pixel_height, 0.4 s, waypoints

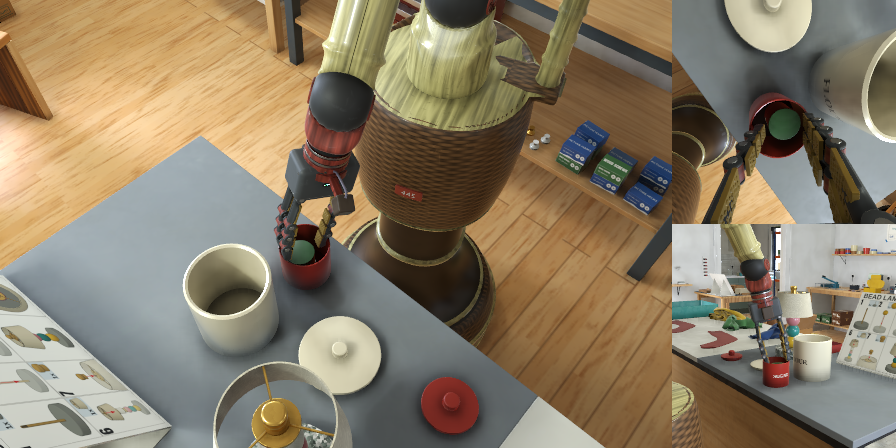R -59 775 535, -22 97 -10, -90 -24 -36, 50. Camera 867, -1 81 59, 100 1 0

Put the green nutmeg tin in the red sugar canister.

R302235100502500496469
